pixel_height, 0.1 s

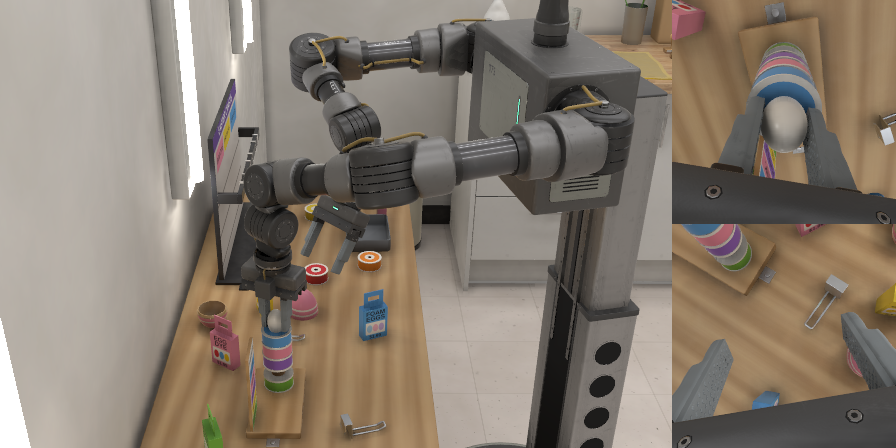R -35 894 1510, -42 83 -37, -66 0 75, 84. L -119 927 1337, 0 100 0, 91 0 -41, 30. Camera 1089, 0 47 88, 100 1 0

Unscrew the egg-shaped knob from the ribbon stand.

R321258195 L275321162500443500488
